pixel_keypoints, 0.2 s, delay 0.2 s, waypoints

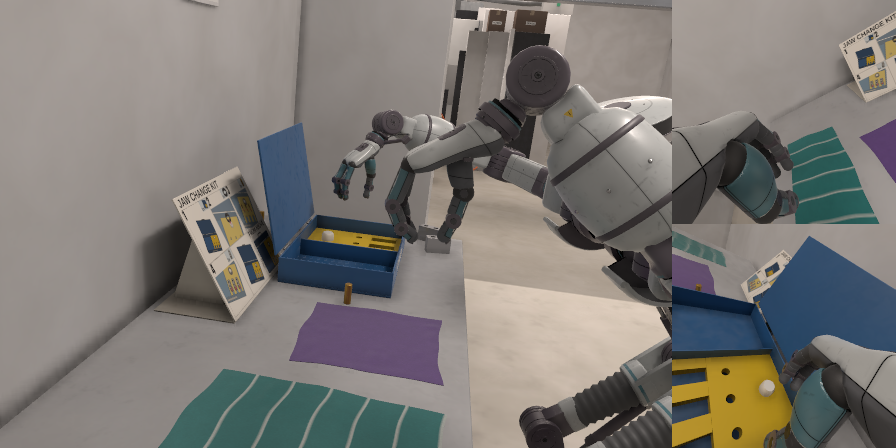R 61 -98 1934, -11 96 25, -81 6 -58, 70, tips 21 13 153, 33 103 155, 9 104 155. L 135 7 896, -8 96 27, 100 8 2, 29, tips 22 -33 154, 34 -82 155, 9 -83 155. Base. Camera 598, 8 -96 -27

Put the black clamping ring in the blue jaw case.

R517412551521464550505466550t500500500i500500500m501499500 L601385500607509500572504500t500500500i500500500m500500500 B500500500
